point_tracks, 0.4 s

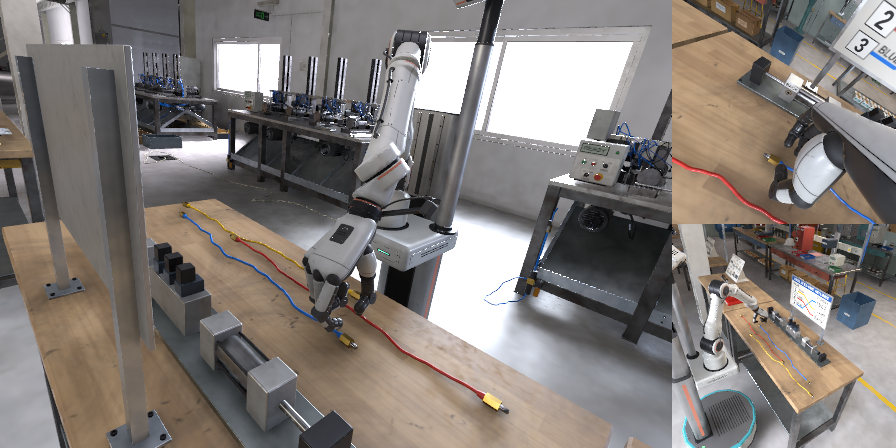R 23 180 670, 6 94 33, -72 27 -64, 20, tips 23 37 155, 24 96 157, 9 61 105, -14 57 94, -30 56 84. Base. Camera 445, 11 -93 -35
0: (343.7, 261.3, 0.630)
1: (354.5, 315.2, 0.682)
2: (339.6, 324.8, 0.657)
3: (0.023, 0.037, 0.155)
4: (0.024, 0.096, 0.157)
5: (0.009, 0.061, 0.105)
6: (-0.014, 0.057, 0.094)
7: (-0.030, 0.056, 0.084)
base: (0.000, 0.000, 0.000)

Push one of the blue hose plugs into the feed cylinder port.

0: (342.5, 263.7, 0.633)
1: (352.7, 317.7, 0.684)
2: (339.3, 326.3, 0.661)
3: (0.024, 0.041, 0.155)
4: (0.024, 0.091, 0.157)
5: (0.008, 0.062, 0.106)
